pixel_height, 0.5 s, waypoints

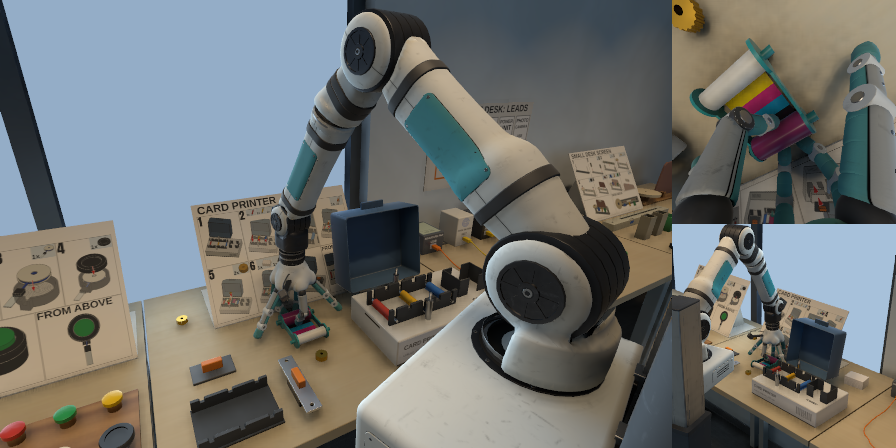R -97 544 761, -1 100 0, -51 0 86, 31, tips 0 -23 146, 103 -33 137, 13 20 146, -13 20 146, -104 -34 137. Base. Camera 567, 0 37 93, 100 -1 0

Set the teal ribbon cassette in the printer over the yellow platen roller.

R291308047499514501485t500515492i492502505m494488494r506489494l505502504
